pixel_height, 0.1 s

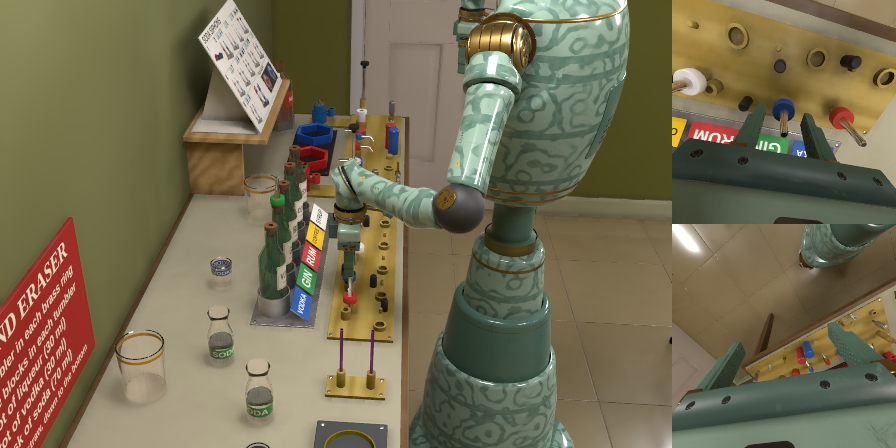R 374 718 2165, 1 100 -1, -41 0 -91, 110. L 37 951 1475, 0 100 -1, -7 -1 -100, 47. Base. Camera 1011, 0 50 87, 100 -1 0

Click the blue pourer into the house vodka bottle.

R467062293 L349272043500500500500 B500500500
